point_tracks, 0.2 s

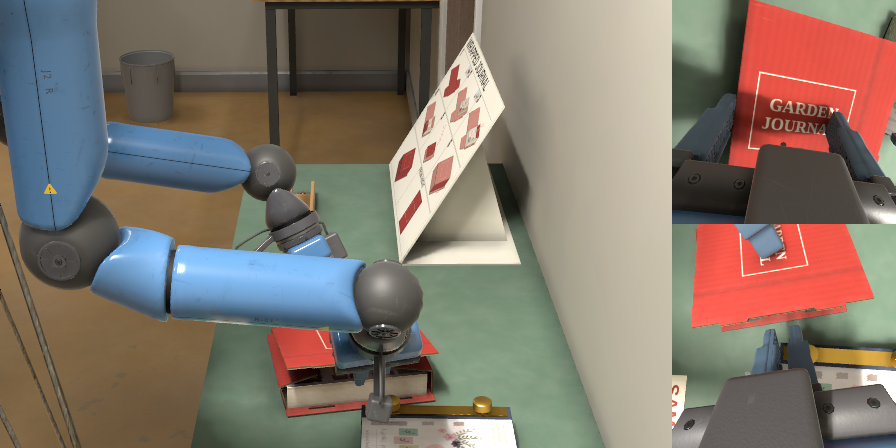R 38 174 1305, -6 44 90, 98 -14 13, 13. L 8 132 1461, 44 89 11, 16 5 -99, 94. Base. Camera 792, -1 -91 -42
0: (376.1, 333.8, 1.198)
1: (353.8, 371.3, 1.303)
2: (380.5, 367.1, 1.307)
10: (301.3, 241.6, 1.447)
11: (348.2, 327.7, 1.404)
12: (333.8, 316.2, 1.517)
base: (0.000, 0.000, 0.000)

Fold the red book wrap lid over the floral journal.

0: (360.5, 319.2, 1.198)
1: (352.0, 370.5, 1.296)
2: (369.6, 367.2, 1.298)
10: (305.3, 244.5, 1.438)
11: (349.1, 334.7, 1.404)
12: (334.0, 316.5, 1.516)
